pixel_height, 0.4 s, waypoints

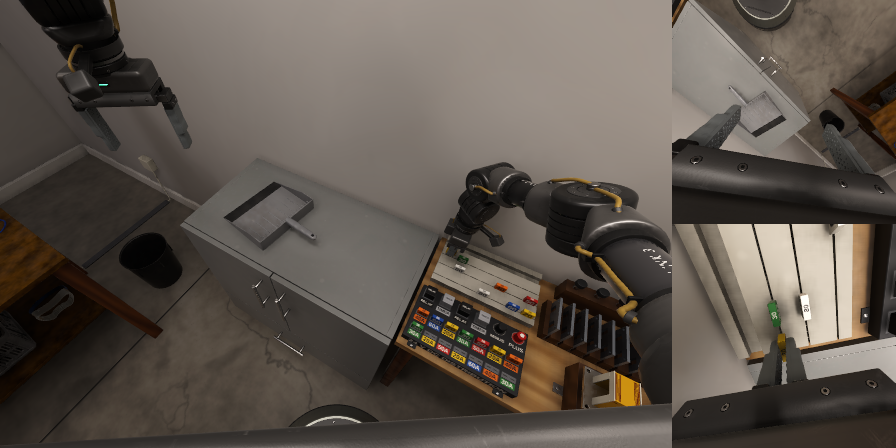R 354 750 485, 0 100 0, -51 0 -86, 8. L -313 299 411, 0 100 0, -100 0 -5, 110. Base. Camera 806, 0 79 62, 100 0 0

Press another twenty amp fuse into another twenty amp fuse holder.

R451262091500500500492 L148140507500500500500 B500500500
